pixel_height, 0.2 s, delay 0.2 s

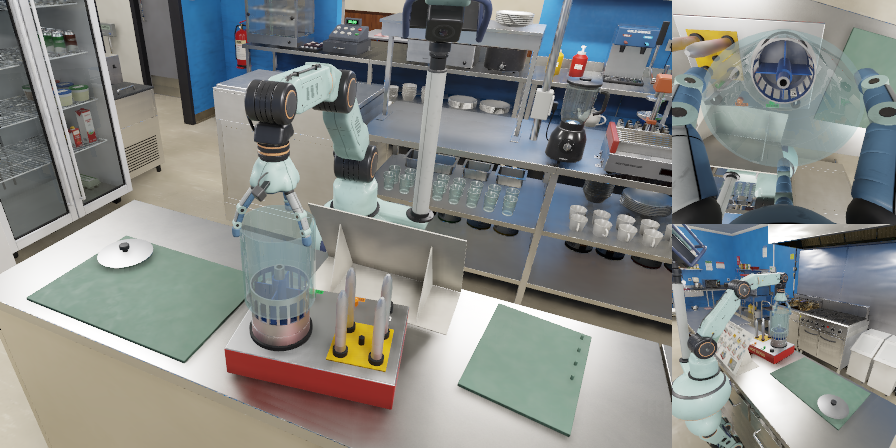R -104 489 826, 1 100 0, -75 0 66, 142, tips 0 -84 145, 70 40 146, -72 41 145. Base. Camera 852, 2 50 86, 100 -3 0

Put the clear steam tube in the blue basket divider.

R277248305500500500492t500522506i469482506m530482507 B500500500
